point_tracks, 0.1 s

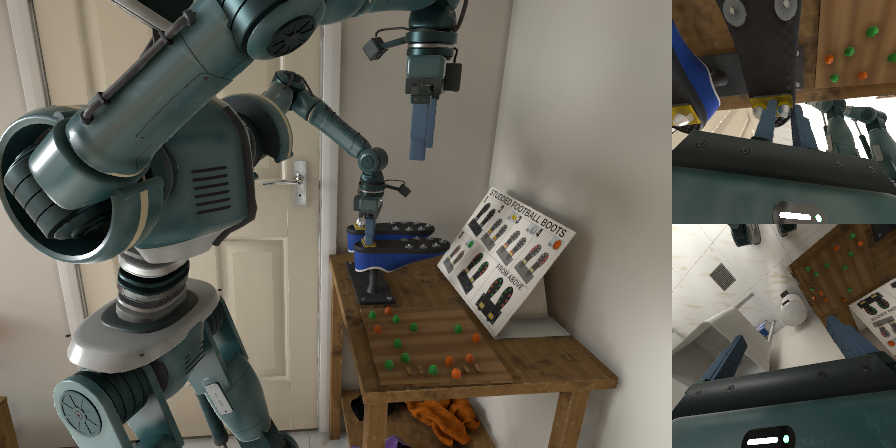R 126 -116 653, -2 95 32, 28 -30 91, 110. L 90 39 1183, -2 95 31, -22 30 -93, 21. Base. Camera 583, 2 -95 -32
0: (428.6, 56.6, 0.615)
1: (416.2, 150.8, 0.594)
2: (425.6, 138.4, 0.712)
10: (370.8, 193.6, 1.146)
11: (367.8, 240.2, 1.164)
12: (370.0, 235.1, 1.202)
base: (0.000, 0.000, 0.000)

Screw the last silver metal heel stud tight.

0: (428.3, 56.6, 0.615)
1: (416.0, 150.8, 0.594)
2: (425.4, 138.4, 0.712)
10: (370.9, 190.2, 1.143)
11: (368.8, 237.0, 1.161)
12: (369.4, 231.9, 1.199)
